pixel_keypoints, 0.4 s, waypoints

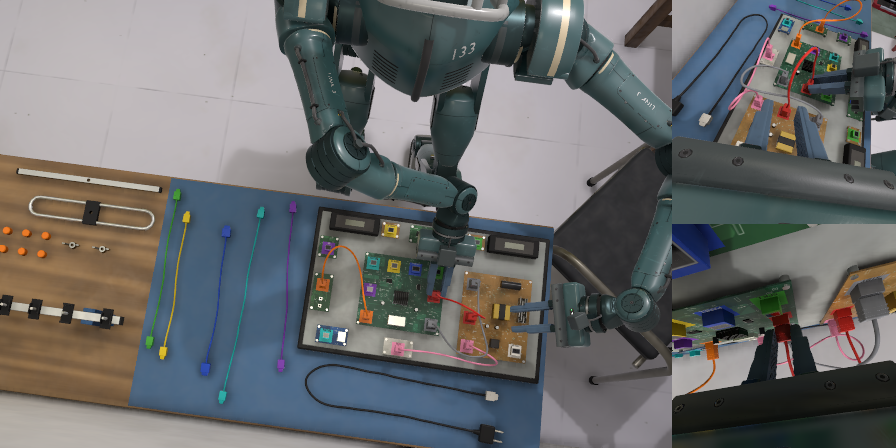R 206 133 1370, -12 90 42, 99 14 -3, 17. L 341 177 1253, -81 15 57, -1 -97 24, 26. Base. Camera 1420, 1 -21 -98

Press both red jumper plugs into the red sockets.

R608520508593596509602598509 L745634500679623500681659500 B500500500
